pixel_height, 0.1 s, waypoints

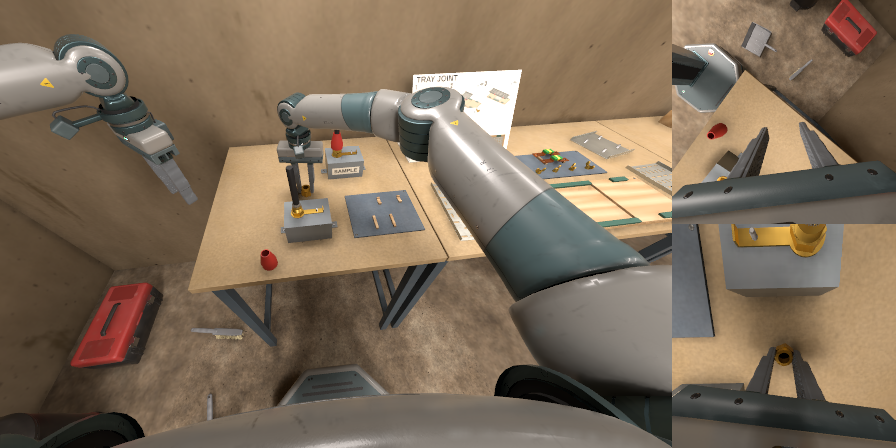R -102 518 584, 0 100 0, -100 0 3, 31. L -372 372 403, 0 100 0, -83 0 56, 56. Camera 543, 0 77 63, 100 0 0

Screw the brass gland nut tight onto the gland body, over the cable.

R301167124500486500469 L181191172500500500500
